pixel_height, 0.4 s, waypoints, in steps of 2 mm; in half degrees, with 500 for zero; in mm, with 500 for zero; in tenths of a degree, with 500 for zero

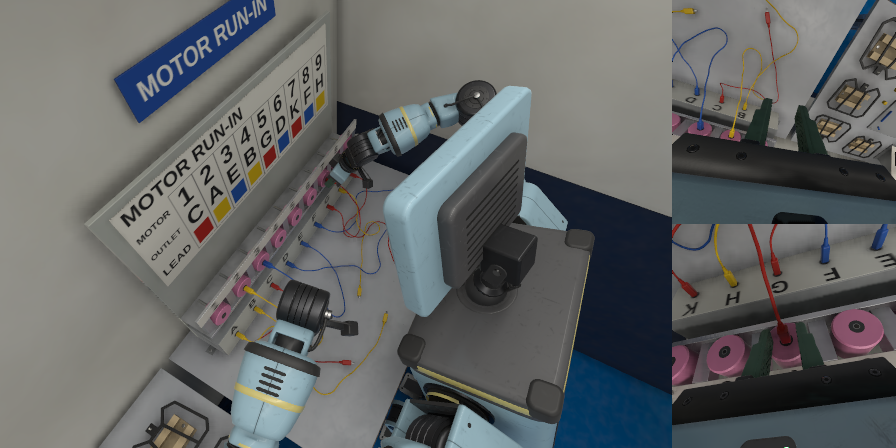R -19 906 794, -42 87 24, -49 1 -87, 30. L -73 765 231, -9 100 3, -35 0 -94, 30. Base. Camera 1910, 0 83 57, 100 1 0

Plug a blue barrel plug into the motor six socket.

R335177511500500500500 L301340572500500500500 B500500500
